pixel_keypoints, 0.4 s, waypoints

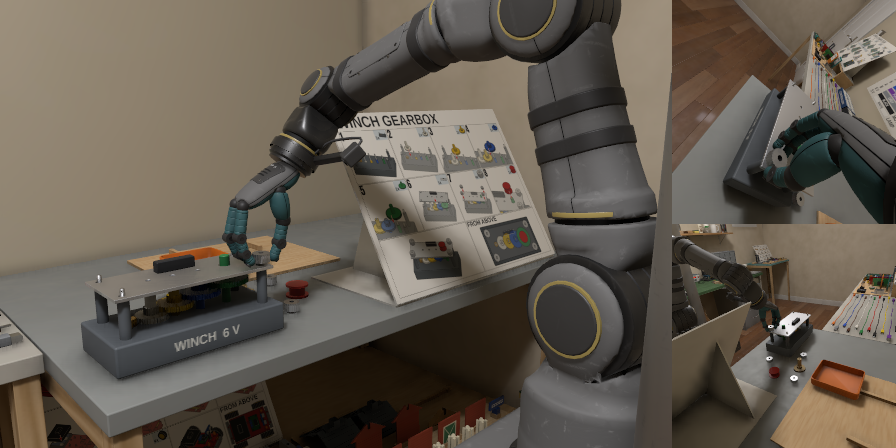R -93 38 754, 1 98 21, -88 11 -46, 20, tips 12 23 105, 20 56 105, 6 55 105. Base. Camera 290, -1 -98 -20

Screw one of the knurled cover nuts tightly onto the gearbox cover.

R422400502433542498418547502t501507498i500496500m500496499 B500500500
